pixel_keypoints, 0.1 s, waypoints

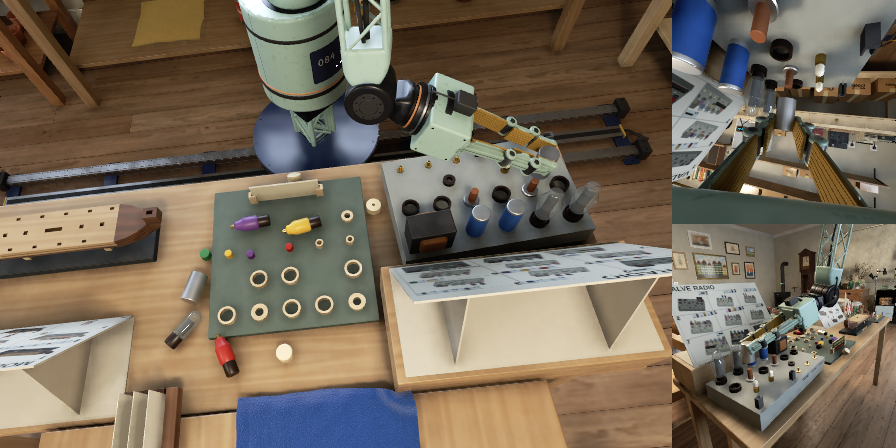R 377 -128 832, 94 29 18, 19 -87 45, 36. Base. Camera 880, -8 -47 -88

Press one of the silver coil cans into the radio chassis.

R640388551694424560694411540 B500500501
